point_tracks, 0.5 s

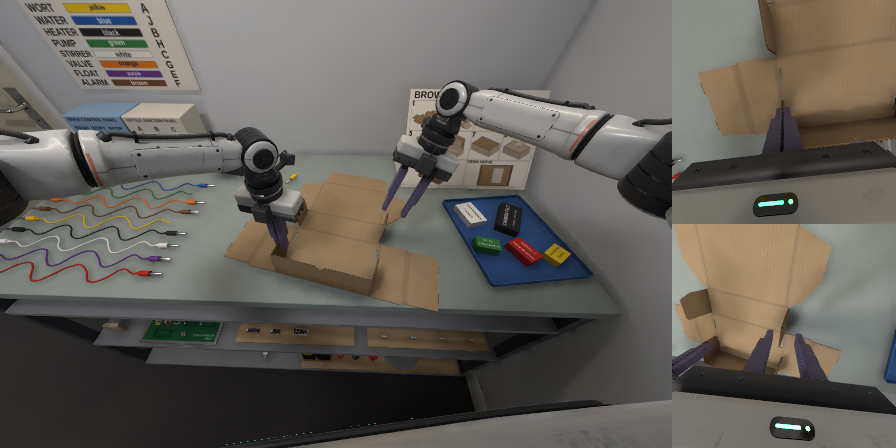R 152 -40 591, -30 73 61, 93 37 1, 40. L -136 49 582, 0 67 74, 96 20 -18, 2. Base. Head -6 48. Camera 515, 0 -67 -74
0: (418.6, 165.8, 0.518)
1: (383.3, 203.0, 0.590)
2: (405.1, 211.6, 0.591)
10: (271.2, 208.3, 0.493)
11: (285.1, 243.3, 0.580)
12: (277.2, 241.4, 0.584)
base: (0.000, 0.000, 0.000)
head: (-0.105, 0.839)

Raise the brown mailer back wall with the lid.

0: (411.3, 173.9, 0.551)
1: (378.8, 209.9, 0.617)
2: (399.6, 218.1, 0.617)
10: (271.2, 208.3, 0.493)
11: (284.7, 243.3, 0.580)
12: (277.4, 241.6, 0.584)
